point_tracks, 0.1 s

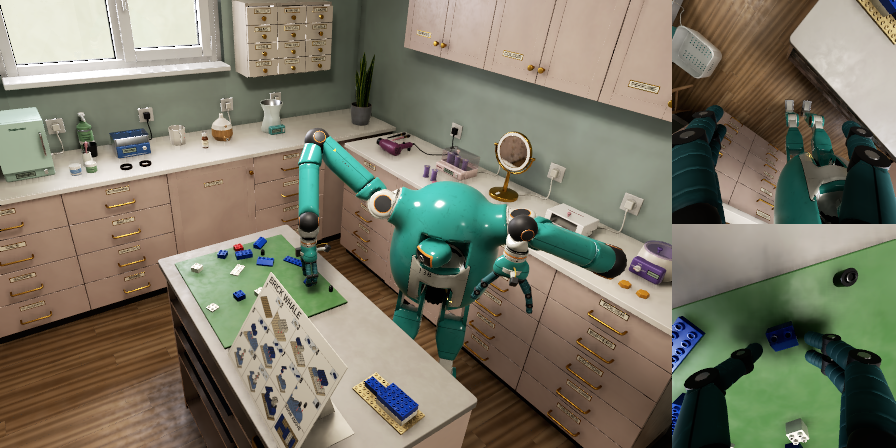R -104 195 1775, -4 86 50, 35 48 -80, 46, tips 0 -33 146, 12 30 147, -12 32 147. L 466 214 1352, -5 86 50, -96 -19 22, 126, tips 0 75 145, 12 -74 147, -12 -74 147. Base. Camera 1105, 5 -86 -50
0: (307.3, 248.8, 1.715)
1: (304.2, 271.0, 1.802)
2: (309.6, 281.3, 1.748)
3: (0.000, -0.033, 0.146)
4: (0.012, 0.030, 0.147)
5: (-0.012, 0.032, 0.147)
10: (511.2, 264.2, 1.292)
11: (474.4, 293.5, 1.368)
12: (528.1, 305.2, 1.336)
13: (0.000, 0.075, 0.145)
14: (0.012, -0.074, 0.147)
15: (-0.012, -0.074, 0.147)
base: (0.000, 0.000, 0.000)

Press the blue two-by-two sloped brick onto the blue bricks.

0: (307.3, 250.8, 1.720)
1: (304.4, 273.6, 1.803)
2: (309.0, 282.5, 1.757)
3: (0.000, -0.027, 0.146)
4: (0.012, 0.024, 0.147)
5: (-0.012, 0.027, 0.147)
10: (511.2, 264.2, 1.292)
11: (474.4, 293.5, 1.368)
12: (528.2, 305.1, 1.336)
